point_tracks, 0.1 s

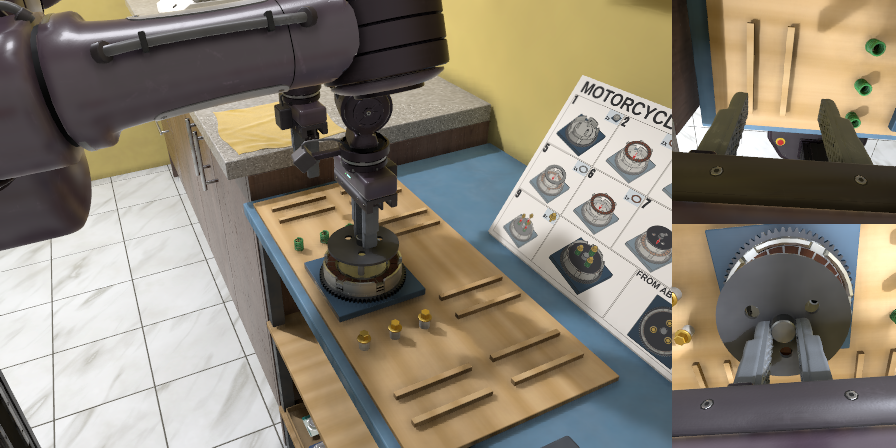R 44 16 842, 4 84 55, -40 -49 78, 19. L -53 -110 1009, 4 84 55, 40 49 -77, 56. Base. Camera 580, -4 -83 -55
0: (363.0, 162.0, 0.776)
1: (370.2, 240.4, 0.827)
2: (358.7, 227.4, 0.857)
10: (300.4, 97.6, 0.943)
11: (313.2, 170.5, 0.980)
12: (297.8, 153.3, 1.039)
base: (0.000, 0.000, 0.000)

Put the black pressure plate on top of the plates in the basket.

0: (361.6, 160.3, 0.780)
1: (366.1, 235.2, 0.838)
2: (360.1, 228.4, 0.854)
10: (296.6, 92.7, 0.958)
11: (309.2, 164.7, 0.994)
12: (294.2, 147.9, 1.053)
